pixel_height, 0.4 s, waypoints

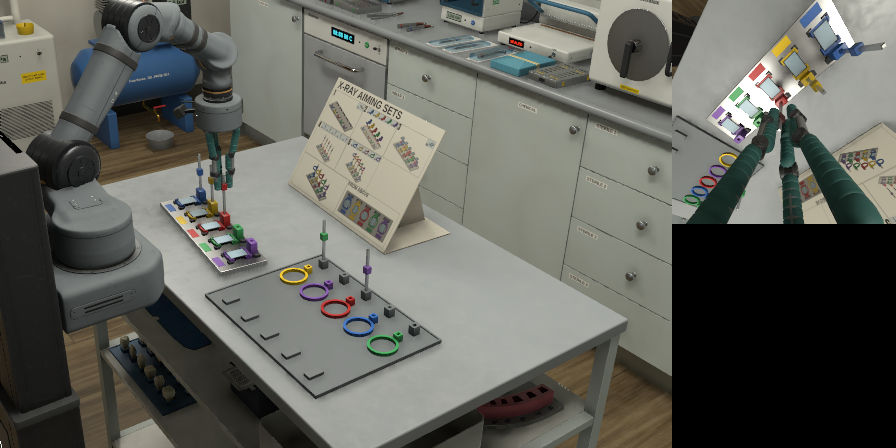R -237 828 1759, 0 100 1, -51 -1 86, 16. Base. Camera 951, 1 47 88, 100 -2 0

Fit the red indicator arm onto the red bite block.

R221184115500500500497 B500500500
